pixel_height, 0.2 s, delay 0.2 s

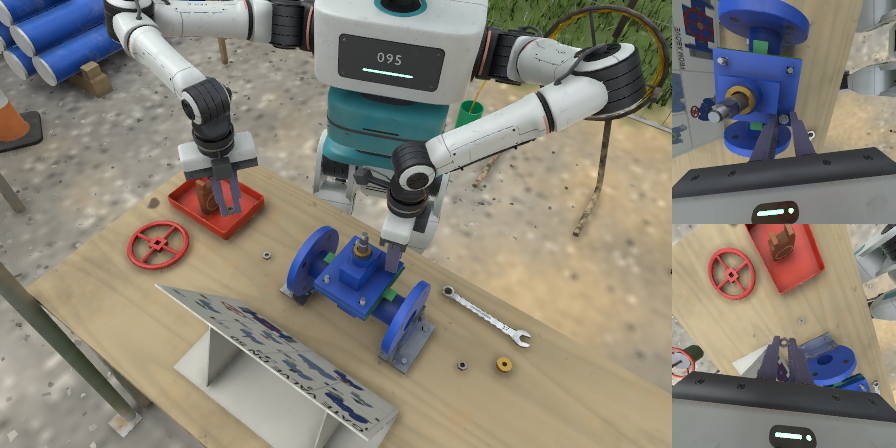R -193 745 639, 0 100 0, 95 0 32, 16. L 135 795 552, 0 100 0, 34 0 94, 23. Base. Camera 962, 2 78 63, 100 -3 0

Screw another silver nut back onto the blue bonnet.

R229206217500500500484 L393259168500500500477 B500500500
